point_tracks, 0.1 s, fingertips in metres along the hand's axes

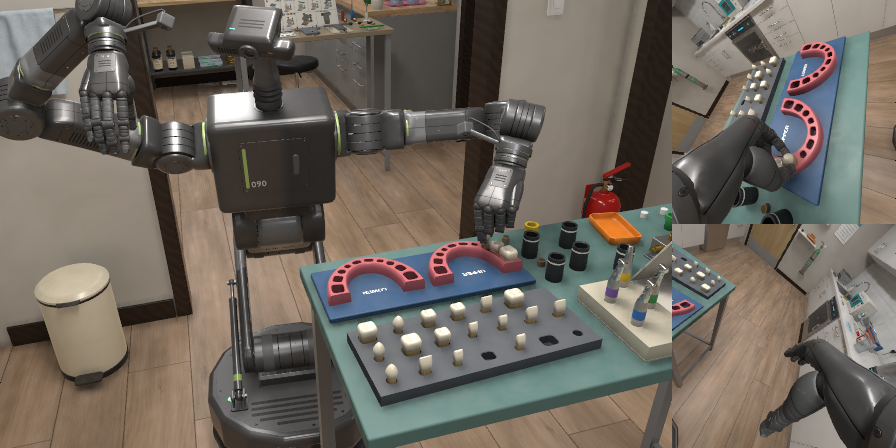R -360 -154 1019, 4 88 47, 15 46 -87, 96, tips 15 -12 123, 21 106 124, 4 106 125, -13 107 122, -28 104 102. L 285 22 1121, 6 85 53, 52 -48 70, 6, tips 15 -32 124, 16 -59 125, 6 -45 62, -10 -42 56, -22 -42 51. Base. Camera 617, -4 -88 -47
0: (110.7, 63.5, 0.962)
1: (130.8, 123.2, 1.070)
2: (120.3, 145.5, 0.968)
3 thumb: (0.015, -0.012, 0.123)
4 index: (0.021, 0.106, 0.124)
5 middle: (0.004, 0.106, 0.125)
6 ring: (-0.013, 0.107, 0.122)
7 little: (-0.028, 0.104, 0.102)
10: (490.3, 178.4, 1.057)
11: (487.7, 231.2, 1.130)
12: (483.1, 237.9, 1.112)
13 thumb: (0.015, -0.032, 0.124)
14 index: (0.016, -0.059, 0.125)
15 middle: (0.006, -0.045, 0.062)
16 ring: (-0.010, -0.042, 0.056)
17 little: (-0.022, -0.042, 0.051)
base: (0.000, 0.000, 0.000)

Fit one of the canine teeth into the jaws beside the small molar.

0: (110.7, 63.5, 0.962)
1: (130.9, 123.1, 1.070)
2: (120.4, 145.4, 0.969)
10: (490.2, 182.1, 1.061)
11: (487.2, 235.3, 1.132)
12: (483.5, 240.5, 1.118)
13 thumb: (0.016, -0.042, 0.121)
14 index: (0.018, -0.049, 0.122)
17 little: (-0.021, -0.042, 0.051)
